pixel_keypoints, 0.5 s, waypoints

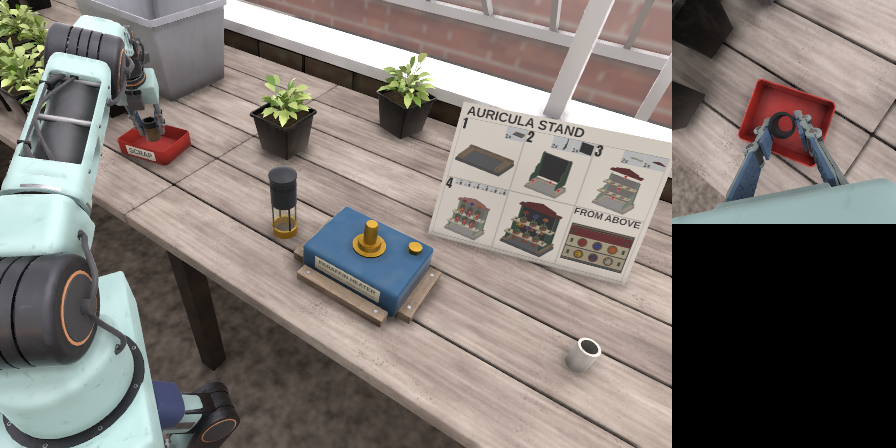R -492 -258 1155, -14 41 90, 97 -11 20, 36. Base. Camera 697, 5 -73 -68

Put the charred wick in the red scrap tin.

R306327523309371522327369520 B500500500
